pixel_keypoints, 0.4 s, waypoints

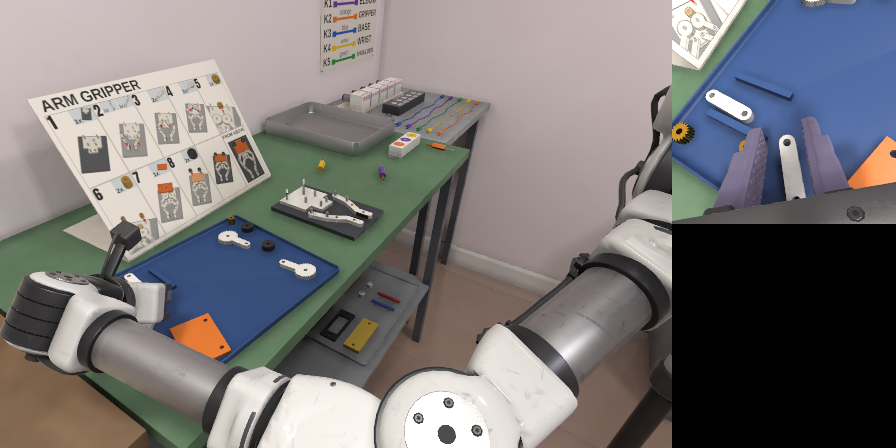R -273 107 615, -3 10 99, 100 3 2, 29. Base. Camera 467, 4 -85 -53

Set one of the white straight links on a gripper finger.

R277634520 B500500500
